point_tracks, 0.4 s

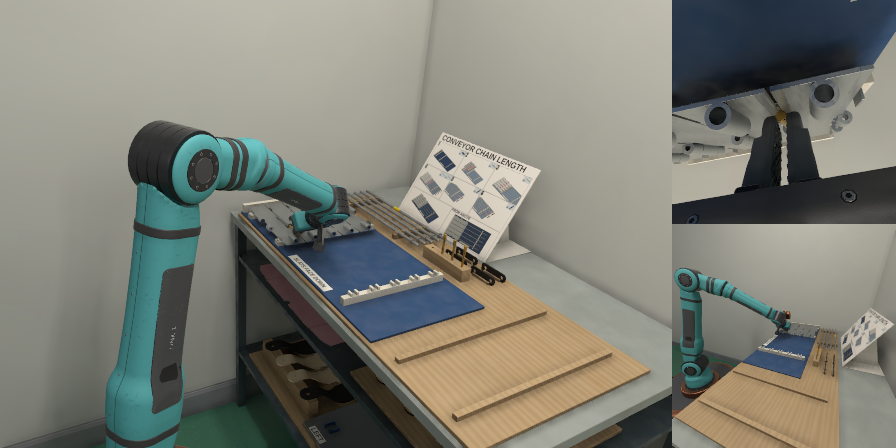R -106 17 1561, -43 29 86, -86 15 -48, 7. Camera 705, 7 -91 -40
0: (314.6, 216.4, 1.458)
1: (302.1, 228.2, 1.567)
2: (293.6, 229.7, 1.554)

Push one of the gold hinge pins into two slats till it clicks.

0: (308.9, 212.0, 1.485)
1: (295.9, 224.0, 1.592)
2: (289.7, 225.1, 1.583)
